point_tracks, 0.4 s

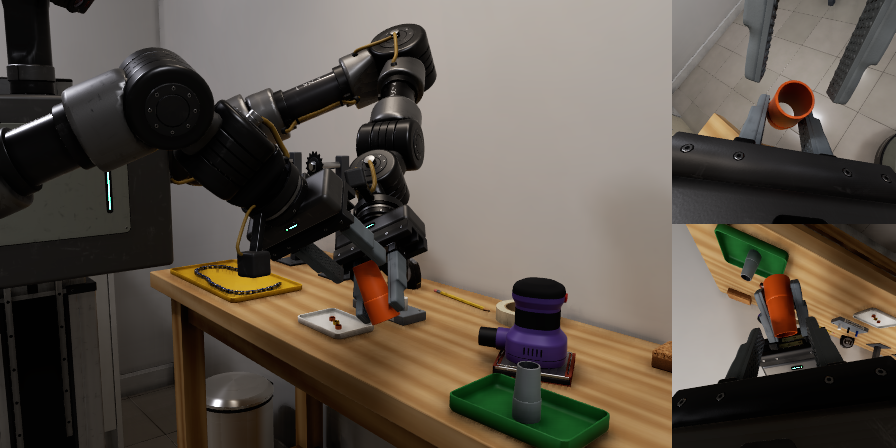R 22 44 725, 62 55 56, -78 38 49, 50. L 51 94 733, -4 72 -70, -81 39 45, 34. Camera 1197, 0 -99 -16
0: (284.6, 201.7, 0.657)
1: (378.9, 250.4, 0.708)
2: (330.3, 271.9, 0.742)
10: (378.5, 229.0, 0.816)
11: (359.9, 311.5, 0.745)
12: (398.7, 296.2, 0.721)

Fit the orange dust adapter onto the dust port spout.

0: (298.3, 214.0, 0.670)
1: (390.2, 261.0, 0.720)
2: (341.9, 281.8, 0.754)
10: (378.6, 228.9, 0.816)
11: (371.7, 306.7, 0.737)
12: (386.5, 300.9, 0.728)
